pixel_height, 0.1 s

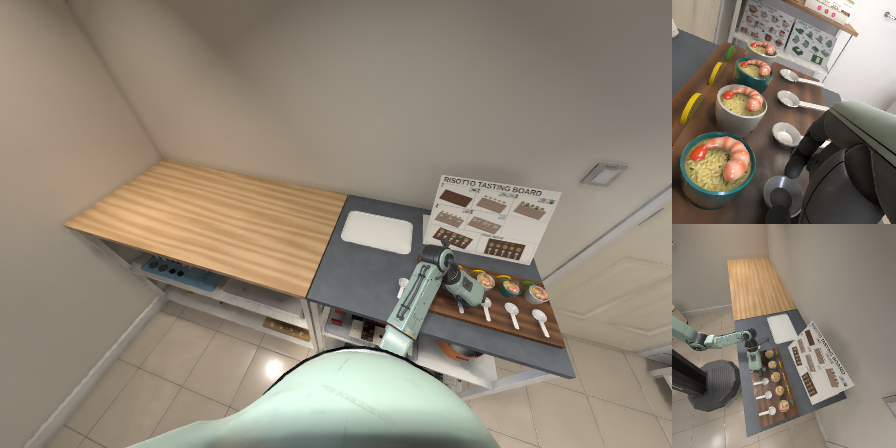R 440 759 358, 14 98 15, 85 -4 -52, 19, tips 22 30 130, 23 81 131, 8 54 76, -13 51 68. Base. Camera 787, 0 73 68, 100 0 0

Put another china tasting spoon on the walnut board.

R458295026501500500485t500504498i501493497m500500500r500500500 B500500500
